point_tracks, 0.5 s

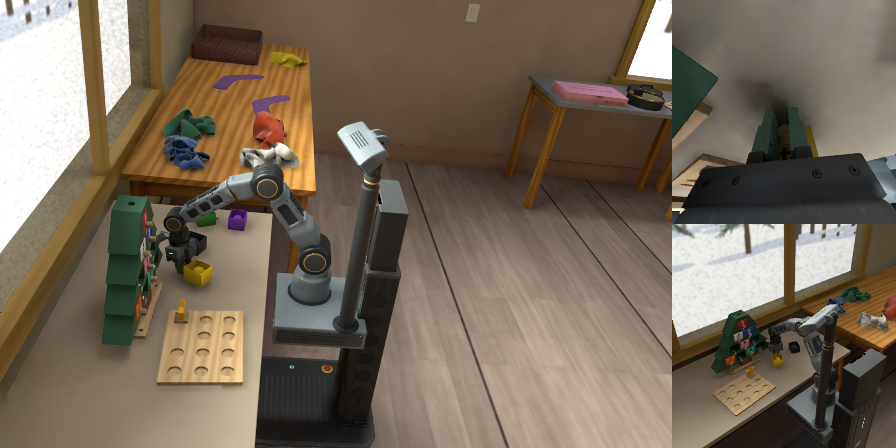R -522 155 2022, 2 90 44, 44 -41 80, 15. Base. Camera 1261, 13 -85 -51
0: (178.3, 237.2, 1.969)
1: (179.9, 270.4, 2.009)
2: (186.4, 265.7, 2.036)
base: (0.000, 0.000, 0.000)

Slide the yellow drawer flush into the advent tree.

0: (179.8, 226.8, 1.943)
1: (180.6, 260.2, 1.984)
2: (185.9, 258.5, 1.996)
